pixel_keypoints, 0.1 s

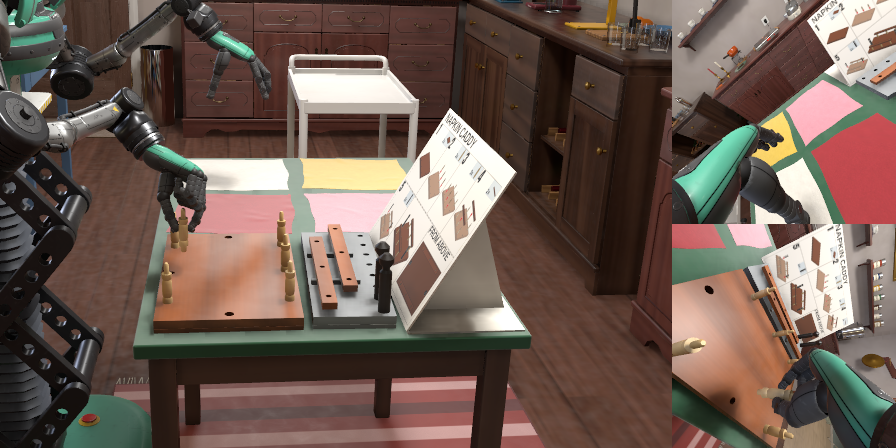R -258 1 1528, 3 99 -17, 99 -1 11, 4, tips 16 33 124, 16 59 125, 7 45 63, -10 42 56, -22 42 51. L -212 -282 1957, -2 94 34, -99 2 -12, 96, tips 15 12 123, 21 -106 124, 4 -106 125, -13 -107 122, -28 -104 102. Base. Camera 1406, 3 -94 -34

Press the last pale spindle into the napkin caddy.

R339405505333507505344507504t501511497i502491497m500500500r500499501l500500500 L401222500 B500500500
